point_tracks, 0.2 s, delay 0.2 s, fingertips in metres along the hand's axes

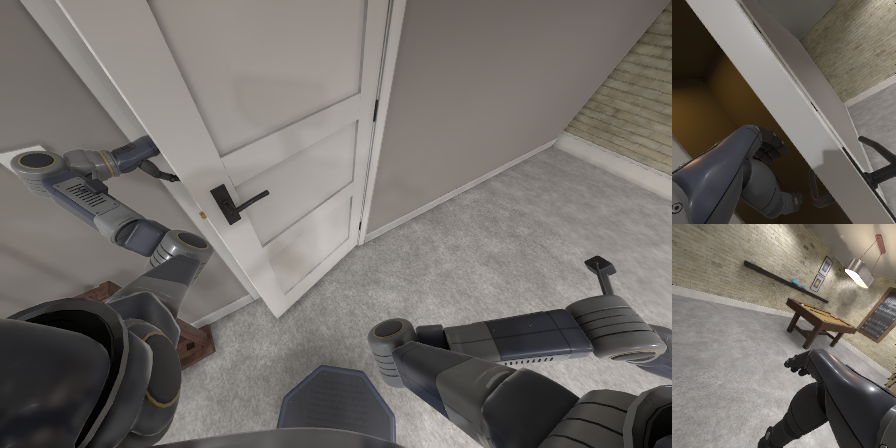R 543 225 437, 32 45 83, 92 5 -38, 96, tips 15 -12 123, 21 106 124, 4 106 125, -13 107 122, -28 104 102. L -413 -157 608, 40 15 90, -49 87 7, 54, tips 15 -12 124, 21 -81 125, 4 -82 125, -12 -82 122, -28 -84 109. Camera 1497, 0 -63 -78
0: (670.4, 336.6, 0.337)
1: (573.9, 331.7, 0.459)
2: (657.2, 346.3, 0.414)
3 thumb: (0.015, -0.012, 0.123)
4 index: (0.021, 0.106, 0.124)
5 middle: (0.004, 0.106, 0.125)
6 ring: (-0.013, 0.107, 0.122)
7 little: (-0.028, 0.104, 0.102)
10: (128.5, 144.5, 0.500)
11: (177.0, 177.3, 0.611)
12: (189.0, 153.0, 0.606)
13 thumb: (0.015, -0.012, 0.124)
14 index: (0.021, -0.081, 0.125)
15 middle: (0.004, -0.082, 0.125)
16 ring: (-0.012, -0.082, 0.122)
17 little: (-0.028, -0.084, 0.109)

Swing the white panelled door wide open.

0: (670.4, 336.6, 0.337)
1: (573.8, 331.6, 0.459)
2: (657.2, 346.3, 0.414)
10: (160.1, 136.9, 0.543)
11: (203.4, 169.5, 0.648)
12: (215.9, 147.5, 0.633)
15 middle: (0.004, -0.082, 0.126)
16 ring: (-0.012, -0.081, 0.122)
